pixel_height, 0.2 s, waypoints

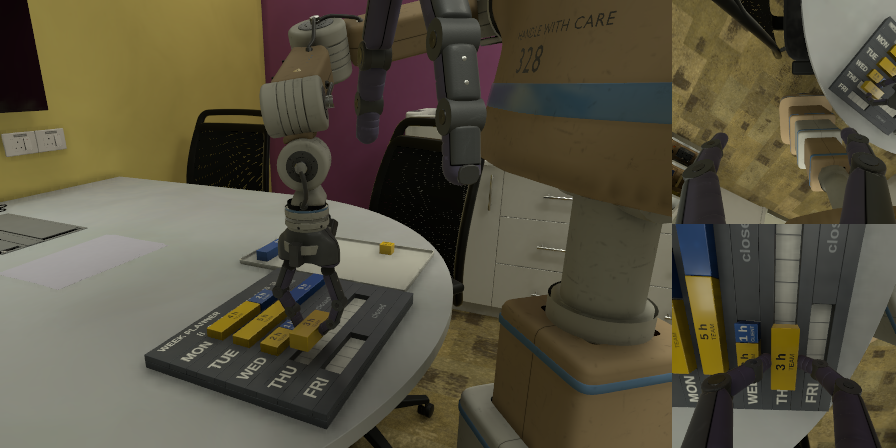R -41 334 593, 0 100 0, 90 0 -44, 24, tips 0 -20 146, 0 20 146. L 39 30 271, 0 100 0, -21 0 98, 126, tips 0 75 146, 0 -74 147. Base. Camera 399, 0 30 96, 100 1 0

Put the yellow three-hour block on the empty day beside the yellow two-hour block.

R310327056501500500485t500516494i500476489 L401134369500500500500 B500500500
